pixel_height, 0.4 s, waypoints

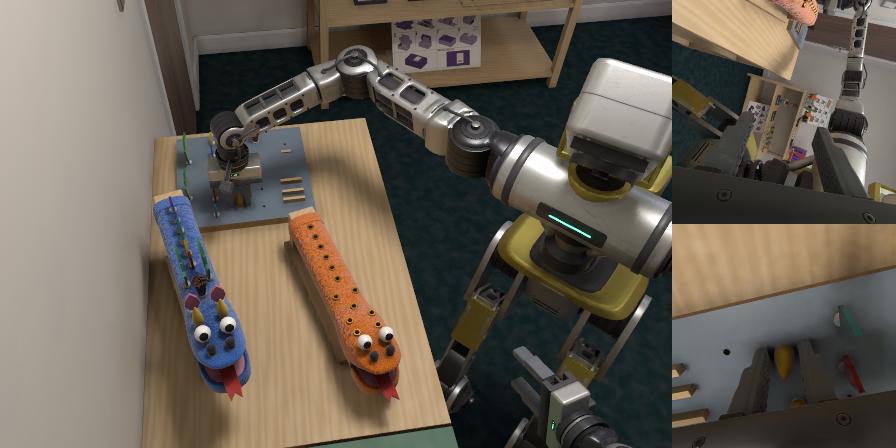R -211 1070 990, 0 100 0, -99 0 -17, 27. L 293 904 481, -37 31 88, -11 -95 28, 56. Base. Camera 1107, 0 76 65, 100 -1 0

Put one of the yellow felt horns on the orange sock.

R239200036500500500473 L521369202 B500500500
